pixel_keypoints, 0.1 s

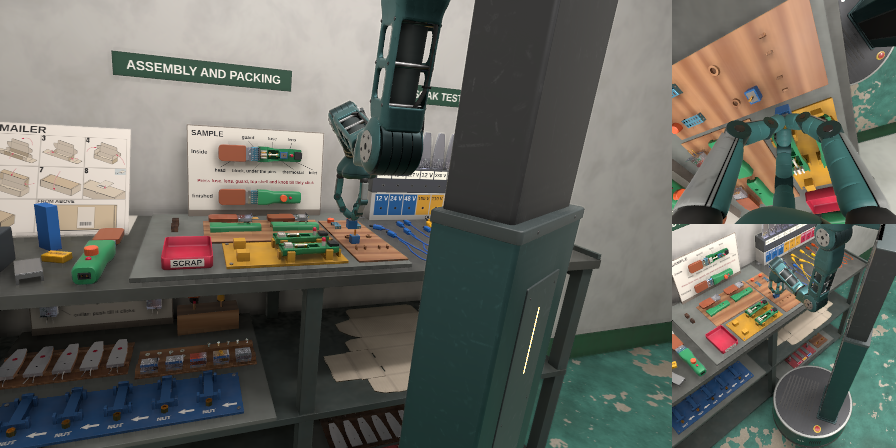R 43 -27 1023, -8 96 28, -56 19 -81, 0, tips 0 -7 152, 8 5 152, -8 4 152. Base. Camera 357, 8 -96 -27

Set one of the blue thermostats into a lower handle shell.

R505409463503481463499483463t500511494i485492490m515491490 B500500500
